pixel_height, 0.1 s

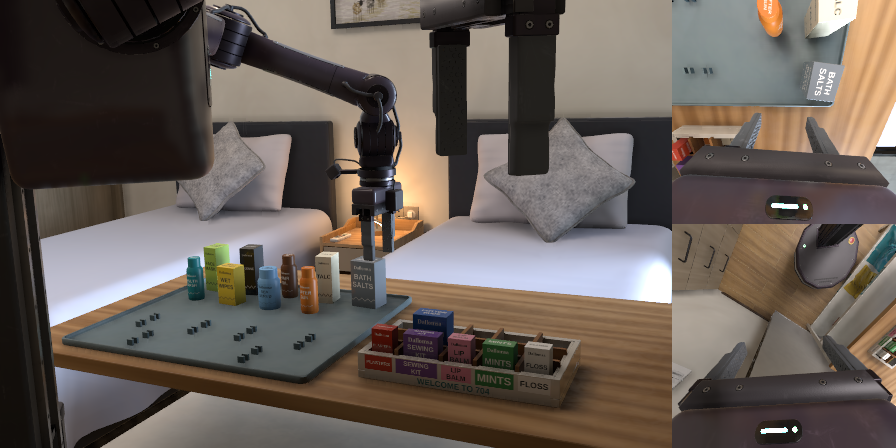R 91 44 472, 0 100 0, -20 0 98, 110. L 67 314 1369, 0 100 0, 52 0 86, 64. Base. Camera 448, -1 19 98, 100 4 0

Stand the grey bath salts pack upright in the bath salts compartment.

L371244134500501500500 B500500500
